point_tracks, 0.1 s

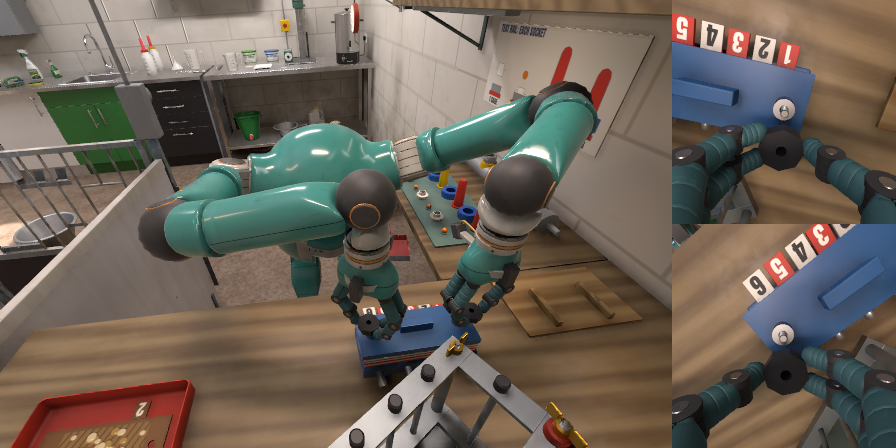R 52 159 494, 7 80 60, 89 22 -40, 27, tips 0 -22 145, 12 22 147, -12 21 146. L 227 142 503, 4 80 60, 96 -21 21, 27, tips 0 22 145, 12 -21 147, -12 -22 147. Base. Camera 552, -5 -80 -60
0: (366.0, 268.4, 0.422)
1: (353.8, 315.7, 0.503)
2: (380.5, 325.6, 0.484)
3: (0.000, -0.022, 0.145)
4: (0.012, 0.022, 0.147)
5: (-0.012, 0.021, 0.146)
10: (490.9, 255.4, 0.431)
11: (483.5, 304.5, 0.508)
12: (459.3, 312.0, 0.498)
13: (0.000, 0.022, 0.145)
14: (0.012, -0.021, 0.147)
15: (-0.012, -0.022, 0.147)
base: (0.000, 0.000, 0.000)

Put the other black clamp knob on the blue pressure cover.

0: (366.7, 268.5, 0.425)
1: (358.4, 317.2, 0.503)
2: (376.9, 323.8, 0.490)
3: (0.000, -0.012, 0.142)
4: (0.012, 0.014, 0.143)
5: (-0.012, 0.014, 0.144)
10: (489.5, 254.6, 0.434)
11: (478.6, 304.5, 0.510)
12: (462.3, 309.9, 0.502)
13: (0.000, 0.012, 0.142)
14: (0.012, -0.013, 0.145)
15: (-0.012, -0.013, 0.144)
